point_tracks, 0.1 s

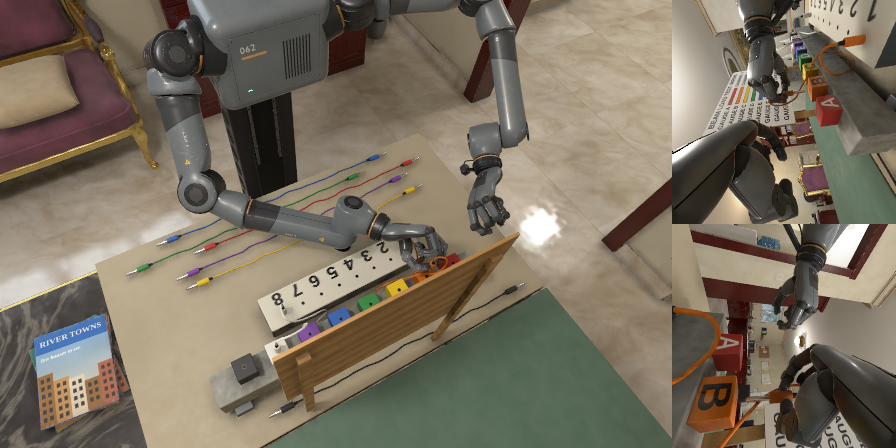R 217 95 964, 48 87 -9, 84 -49 -25, 0, tips 14 34 107, 25 55 109, 6 45 63, -14 43 57. L 370 12 1003, 50 86 0, 70 -41 59, 13, tips 17 -26 108, 26 -67 109, 6 -44 75, -13 -41 67. Base. Camera 1896, 3 -52 -86
0: (406.8, 218.8, 0.974)
1: (429.9, 268.6, 0.967)
2: (438.1, 264.3, 0.962)
3: (0.014, 0.034, 0.107)
4: (0.025, 0.055, 0.109)
5: (0.006, 0.045, 0.063)
6: (-0.014, 0.043, 0.057)
10: (470.7, 183.0, 1.004)
11: (500.7, 225.4, 1.013)
12: (493.7, 231.3, 0.994)
13: (0.017, -0.026, 0.108)
14: (0.026, -0.067, 0.109)
15: (0.006, -0.044, 0.075)
16: (-0.013, -0.041, 0.067)
base: (0.000, 0.000, 0.000)

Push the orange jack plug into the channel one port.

0: (413.0, 216.2, 0.979)
1: (429.3, 268.3, 0.968)
2: (437.9, 265.2, 0.962)
3: (0.019, 0.047, 0.101)
4: (0.024, 0.044, 0.102)
5: (0.006, 0.045, 0.062)
10: (470.6, 183.1, 1.004)
11: (500.6, 225.5, 1.013)
12: (493.7, 231.4, 0.994)
13: (0.017, -0.025, 0.107)
15: (0.006, -0.044, 0.074)
16: (-0.013, -0.041, 0.066)
